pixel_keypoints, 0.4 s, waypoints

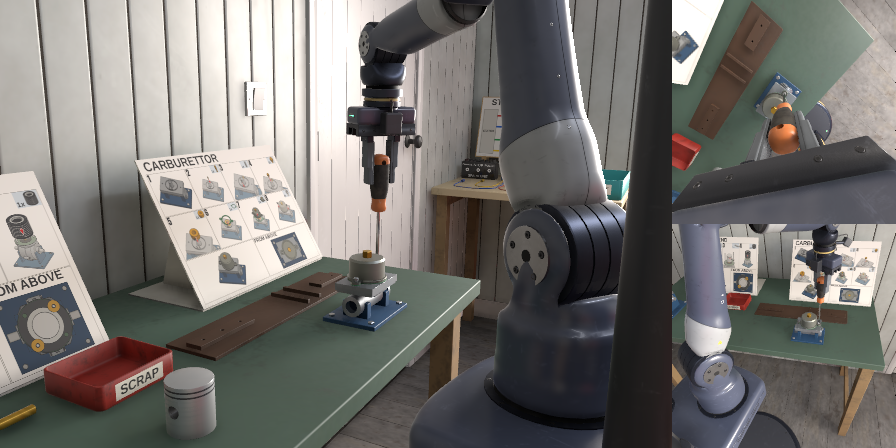R 76 -83 1065, -2 97 24, 91 -9 41, 31. Base. Camera 382, 0 -98 -21

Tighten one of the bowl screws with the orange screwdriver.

R546325503541430492544426510 B500500500
